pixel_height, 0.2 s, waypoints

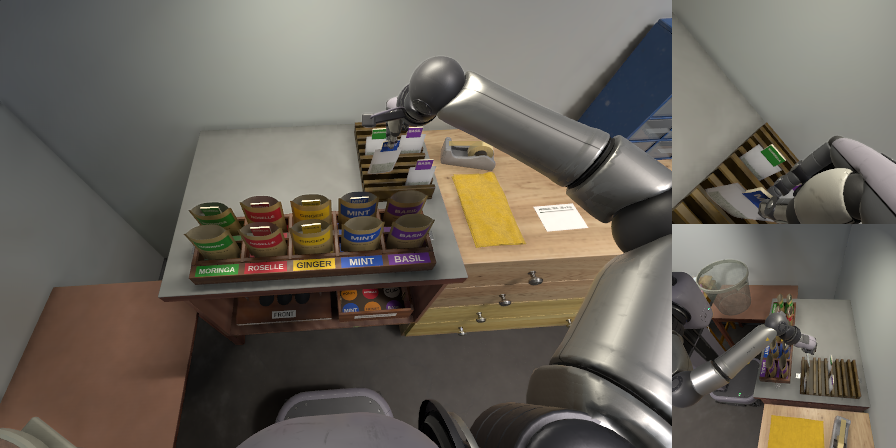R 107 414 465, -3 100 0, -7 0 100, 0, tips 12 32 105, 14 45 106, 6 37 63, -8 34 56. Base. Head -4 57. Camera 591, 0 84 54, 100 0 0

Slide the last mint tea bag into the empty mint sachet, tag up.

R388139247498505511500t501512496i502490496m500500497r500500497 B499500500
